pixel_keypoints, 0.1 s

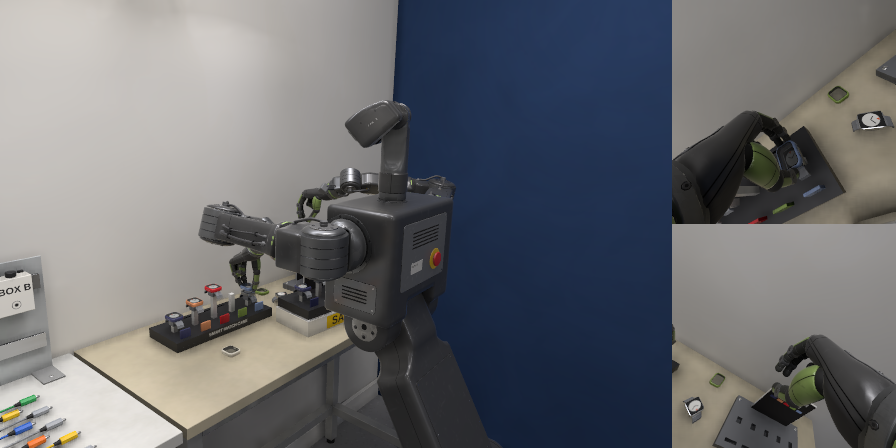R -104 -24 1689, -33 84 43, -73 -51 45, 16, tips 15 31 125, 24 62 125, 6 62 125, -10 40 66, -22 39 59. L -278 190 1573, -3 97 23, 75 17 -64, 40, tips 15 -17 124, 24 -73 125, 6 -73 125, -10 -43 56, -22 -42 51. Base. Camera 657, 3 -97 -23

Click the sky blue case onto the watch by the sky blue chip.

R480442500473493498464483501t500500500i500500500m500500500r500500500l500500500 L411535501417593503407586497t501484498i499507498m501507498r500500500l500500500 B500500500
